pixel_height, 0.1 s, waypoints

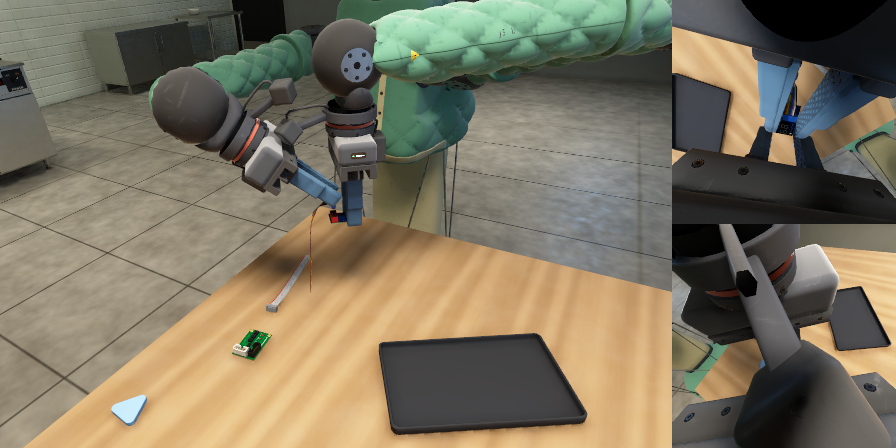R -22 271 543, 76 64 11, 15 0 -99, 16. L 10 306 550, -1 100 0, -15 0 99, 27. Camera 456, -2 51 86, 100 4 0

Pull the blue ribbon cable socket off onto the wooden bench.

R321185196499500500484 L352210150500500500490
